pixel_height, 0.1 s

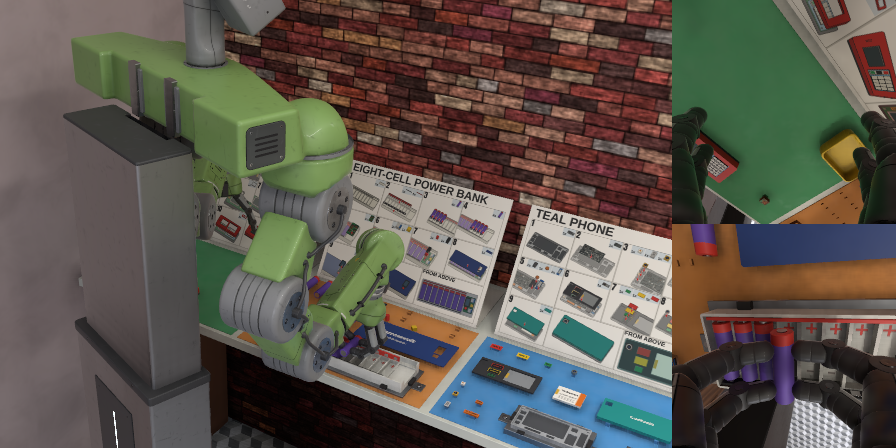R 67 994 1422, -18 98 10, 83 20 -51, 12, tips 18 -15 130, 18 14 130, -18 14 130, -18 -14 130. L -244 919 1811, 0 100 -1, 96 0 29, 126, tips 18 74 147, 18 -74 147, -18 -74 147, -18 74 147. Base. Camera 1029, 2 45 90, 100 -4 0

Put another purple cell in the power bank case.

R350347036500500500488t500504497i500493496m500492496r500509496 B500500500
